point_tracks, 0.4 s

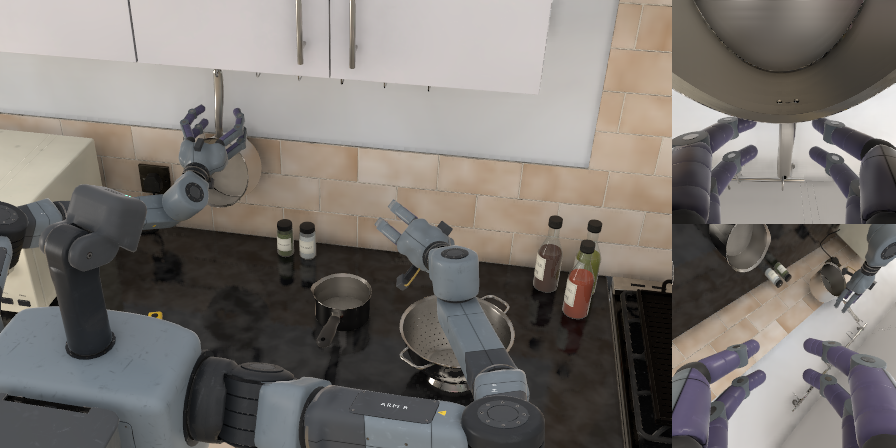R 139 4 1699, -26 -30 92, -76 -52 -39, 55, tips 22 -40 176, 22 34 176, -22 34 176, -22 -34 176. L -281 -254 2028, 20 -75 63, -98 -11 17, 69, tips 22 44 176, 22 -44 176, -22 -45 176, -22 44 176. Camera 1274, 0 -84 -55
0: (424.6, 244.4, 1.589)
1: (416.7, 234.6, 1.714)
2: (389.8, 215.5, 1.685)
3: (0.022, -0.040, 0.176)
4: (0.022, 0.034, 0.176)
5: (-0.022, 0.034, 0.176)
6: (-0.022, -0.034, 0.176)
10: (204.2, 152.6, 1.952)
11: (201.3, 116.5, 2.035)
12: (236.4, 119.7, 2.020)
13: (0.022, 0.044, 0.176)
14: (0.022, -0.044, 0.176)
15: (-0.022, -0.045, 0.176)
16: (-0.022, 0.044, 0.176)

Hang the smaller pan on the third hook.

0: (420.7, 259.8, 1.600)
1: (411.1, 247.4, 1.722)
2: (393.4, 227.7, 1.698)
3: (0.022, -0.031, 0.174)
4: (0.022, 0.024, 0.173)
5: (-0.022, 0.024, 0.173)
6: (-0.022, -0.024, 0.173)
10: (204.1, 152.5, 1.952)
11: (201.1, 116.5, 2.036)
12: (236.5, 119.7, 2.020)
15: (-0.022, -0.044, 0.176)
